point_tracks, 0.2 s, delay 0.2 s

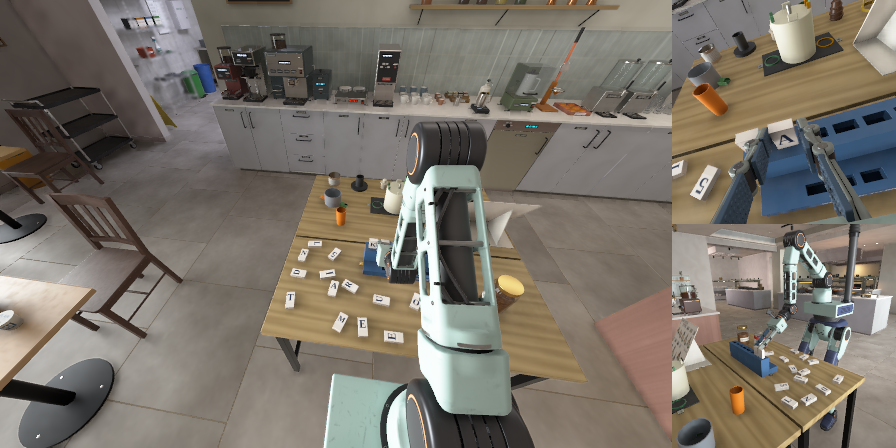R 196 81 877, 8 -17 98, 99 13 -6, 36. Base. Camera 822, 0 -70 -71
0: (390.0, 252.8, 0.759)
1: (377.9, 242.7, 0.878)
2: (392.2, 244.7, 0.875)
base: (0.000, 0.000, 0.000)

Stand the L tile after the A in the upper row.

0: (391.1, 246.6, 0.722)
1: (376.9, 238.1, 0.843)
2: (394.7, 241.3, 0.839)
